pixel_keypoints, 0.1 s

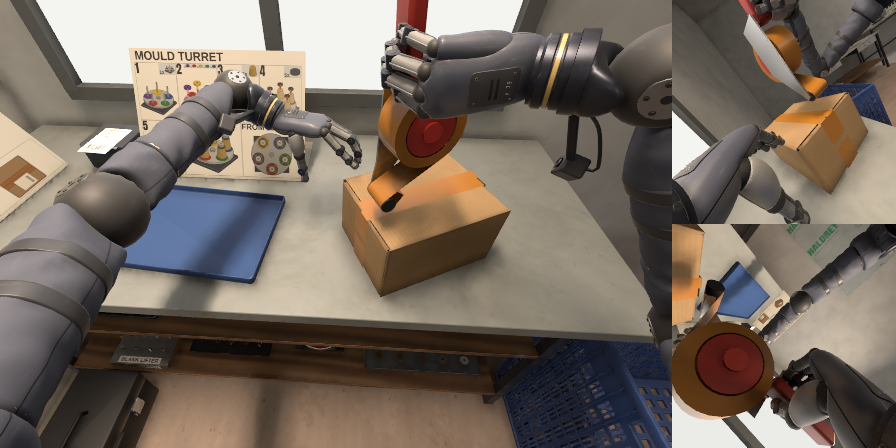R 85 -186 367, -38 -66 64, -90 44 -8, 16, tips 17 32 124, 21 64 127, 4 61 126, -12 59 121, -28 57 109. L -13 -109 625, 42 73 54, -89 21 40, 96, tips 15 11 123, 21 -100 126, 4 -104 125, -13 -105 122, -28 -103 103. Base. Head 4 46. Camera 1291, 0 -70 -72

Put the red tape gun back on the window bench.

R682315554614250544600258544t490527488i499480493m501491496r500495498l500500500 L464334499468428500519404500t500500500i500497499m500499500r500500500l500500500 B500500500
